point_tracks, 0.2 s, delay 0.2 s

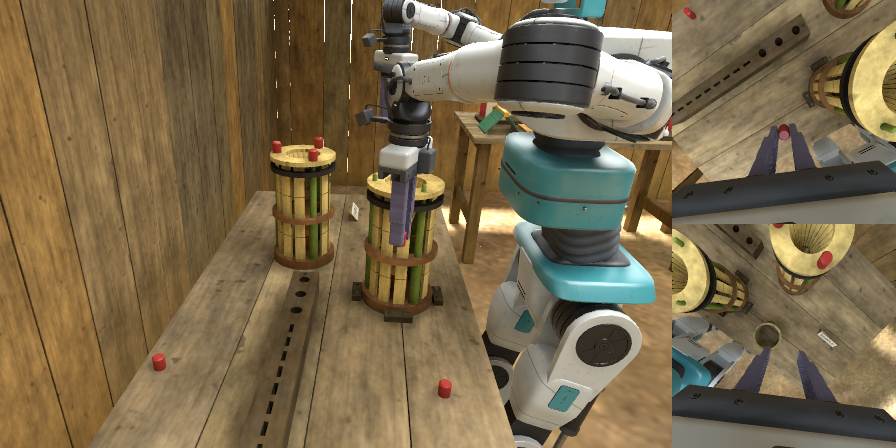R 141 -263 1228, -2 91 41, -44 -37 82, 50. L 112 19 844, -2 91 41, 46 -35 82, 21. Base. Camera 608, 2 -91 -41
0: (393.4, 71.0, 1.179)
1: (397.5, 122.7, 1.199)
2: (383.0, 117.3, 1.256)
10: (404.5, 168.4, 0.795)
11: (402.9, 229.8, 0.860)
12: (394.6, 238.5, 0.827)
base: (0.000, 0.000, 0.000)

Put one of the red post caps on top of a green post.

0: (393.2, 68.2, 1.207)
1: (397.2, 118.8, 1.229)
2: (383.1, 113.4, 1.286)
10: (421.9, 122.7, 0.842)
11: (418.6, 184.8, 0.904)
12: (413.0, 189.8, 0.878)
